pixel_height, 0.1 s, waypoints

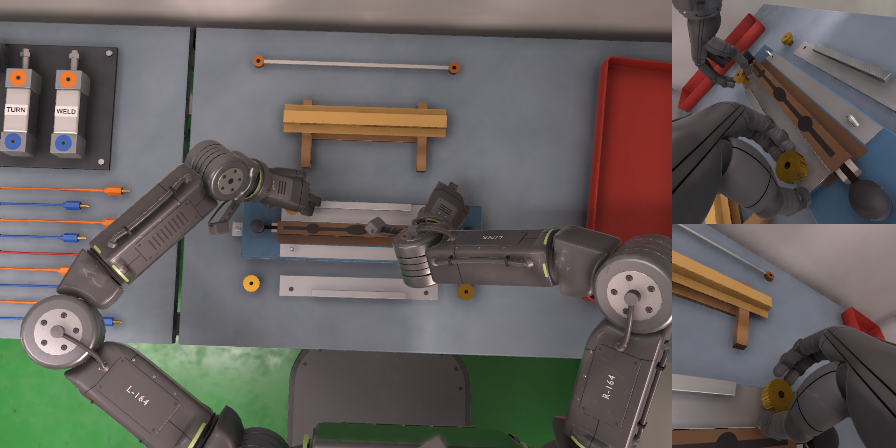R 153 1171 151, -1 100 -1, 53 1 85, 34, tips 13 16 104, 20 62 105, 6 63 105, -8 34 56, -18 33 50. L -79 1170 159, -2 100 0, -99 -2 13, 34, tips 13 -16 104, 20 -62 106, 5 -63 105, -8 -33 55, -18 -33 50. Base. Camera 1240, 0 99 11, 100 0 0

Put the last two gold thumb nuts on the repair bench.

R432209070501565499492t500504500i500496500m500498500r500500499l500500500 L291204071500565498490t500496500i500505500m500504500r500500500l501499499 B500500500
